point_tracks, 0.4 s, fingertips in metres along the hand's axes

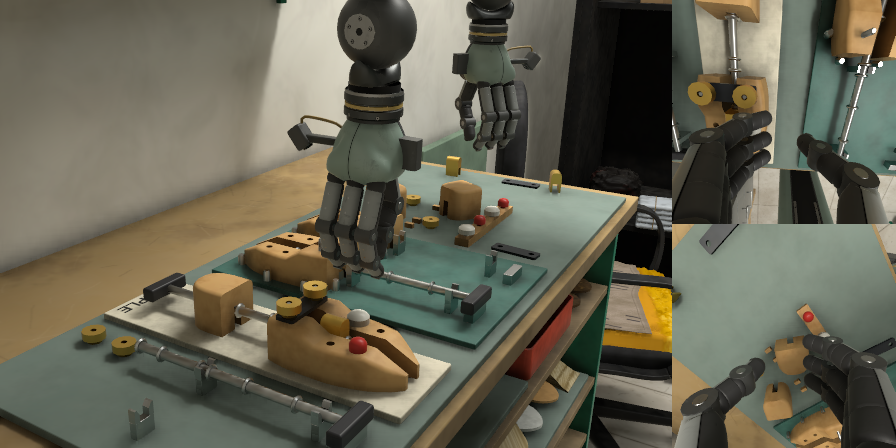R 233 -145 1226, -1 94 34, 42 31 -85, 38, tips 0 -29 145, 23 28 147, 0 27 147, -23 28 147. L 34 30 813, -2 94 35, 53 -29 80, 25, tips 0 22 145, 23 -21 147, 0 -20 147, -23 -20 147. Base. Camera 1320, 1 -94 -34
0: (485.0, 58.5, 1.185)
1: (468.8, 130.0, 1.251)
2: (489.7, 137.6, 1.201)
3 thumb: (0.000, -0.029, 0.145)
4 index: (0.023, 0.028, 0.147)
5 middle: (0.000, 0.027, 0.147)
6 ring: (-0.023, 0.028, 0.147)
10: (371.2, 141.7, 0.771)
11: (376.9, 244.1, 0.831)
12: (356.0, 257.3, 0.795)
13 thumb: (0.000, 0.022, 0.145)
14 index: (0.023, -0.021, 0.147)
15 middle: (0.000, -0.020, 0.147)
16 ring: (-0.023, -0.020, 0.147)
base: (0.000, 0.000, 0.000)

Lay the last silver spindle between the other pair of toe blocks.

0: (485.1, 58.6, 1.186)
1: (468.9, 130.0, 1.251)
2: (489.9, 137.7, 1.201)
3 thumb: (0.000, -0.030, 0.145)
5 middle: (0.000, 0.028, 0.147)
10: (310.6, 167.3, 0.687)
11: (323.7, 279.3, 0.747)
12: (297.1, 296.3, 0.710)
13 thumb: (0.000, 0.023, 0.145)
14 index: (0.023, -0.022, 0.147)
15 middle: (0.000, -0.021, 0.147)
16 ring: (-0.023, -0.021, 0.147)
